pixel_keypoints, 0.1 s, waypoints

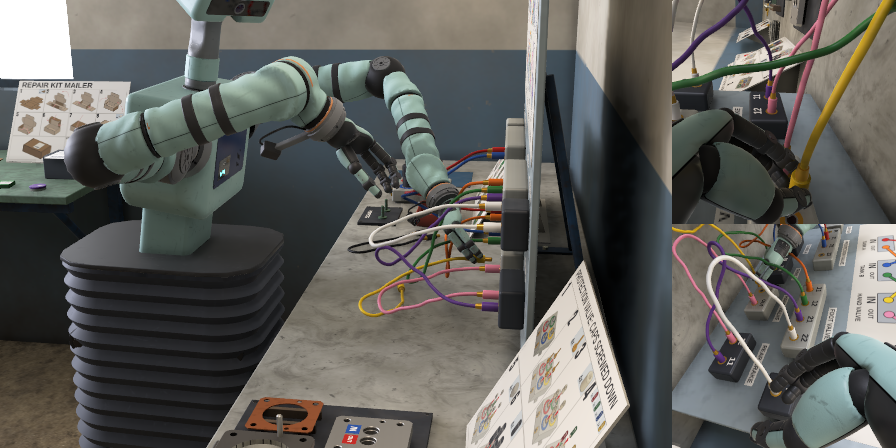R 66 -53 1302, 54 84 -8, 51 -24 83, 27, tips 13 19 105, 18 59 105, 3 59 105. L 256 58 1685, 60 80 -6, 19 -7 98, 8, tips 13 -28 105, 19 -49 106, 4 -48 105. Base. Camera 659, -2 -96 -28

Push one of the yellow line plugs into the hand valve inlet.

R500340500538449501552440499t500500500i500500500m500501500 L597468500637544497636545502t502487496i499510496m500504498 B500501500
